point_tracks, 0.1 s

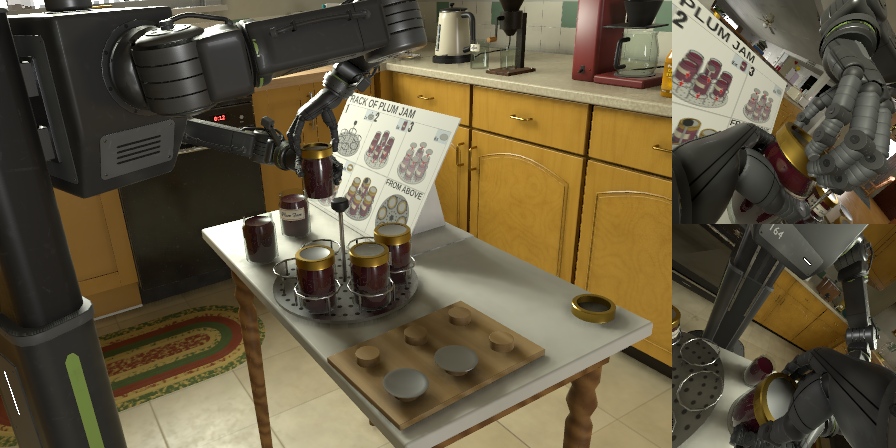R -40 -152 1166, 5 92 38, -99 11 -12, 60, tips 12 3 105, 18 75 105, 3 77 105, -11 73 102, -23 71 92. L -34 -108 1180, 17 50 -85, -98 11 -14, 62, tips 12 -2 105, 18 -81 107, 2 -72 106, -11 -74 103, -24 -77 91. Base. Camera 532, -7 -92 -39
0: (311.0, 86.7, 1.120)
1: (334.9, 145.5, 1.171)
2: (295.4, 149.1, 1.161)
3: (0.012, 0.003, 0.105)
4: (0.018, 0.075, 0.105)
5: (0.003, 0.077, 0.105)
6: (-0.011, 0.073, 0.102)
7: (-0.023, 0.071, 0.092)
10: (310.0, 146.9, 1.282)
11: (298.1, 171.8, 1.174)
12: (337.9, 167.7, 1.185)
13: (0.012, -0.002, 0.105)
14: (0.018, -0.081, 0.107)
15: (0.002, -0.072, 0.106)
16: (-0.011, -0.074, 0.103)
17: (-0.024, -0.077, 0.091)
base: (0.000, 0.000, 0.000)

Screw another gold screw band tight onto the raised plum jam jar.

0: (309.5, 87.2, 1.121)
1: (330.0, 147.4, 1.161)
2: (298.5, 147.7, 1.173)
3: (0.013, 0.022, 0.104)
4: (0.017, 0.064, 0.105)
5: (0.003, 0.070, 0.105)
6: (-0.010, 0.070, 0.102)
7: (-0.023, 0.072, 0.092)
10: (302.2, 147.8, 1.279)
11: (303.3, 171.8, 1.171)
12: (334.7, 167.0, 1.190)
13: (0.015, -0.044, 0.099)
14: (0.017, -0.065, 0.109)
15: (0.003, -0.060, 0.104)
16: (-0.010, -0.067, 0.103)
17: (-0.024, -0.074, 0.092)
